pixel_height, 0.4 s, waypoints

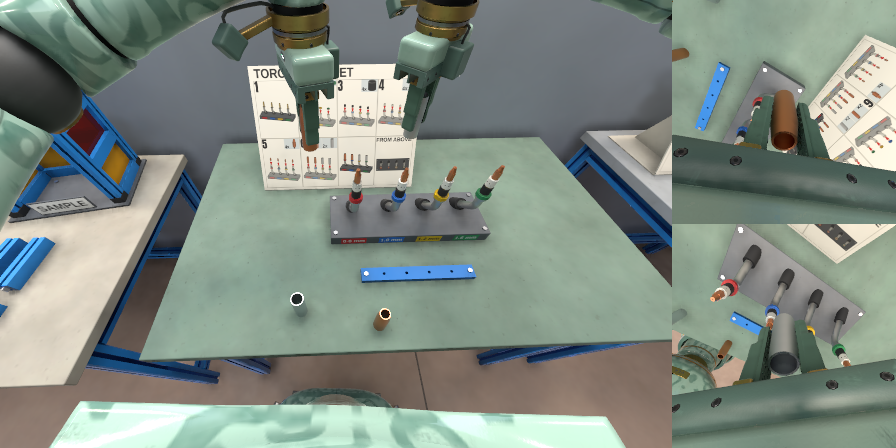R 133 226 386, 0 100 1, 68 0 73, 25. L -43 226 350, -1 100 0, -35 0 94, 25. Base. Camera 507, 0 81 59, 100 0 0

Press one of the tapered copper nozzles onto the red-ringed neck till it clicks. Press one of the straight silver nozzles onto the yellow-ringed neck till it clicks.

R414117282500500500475 L308129282500500500475 B496502420
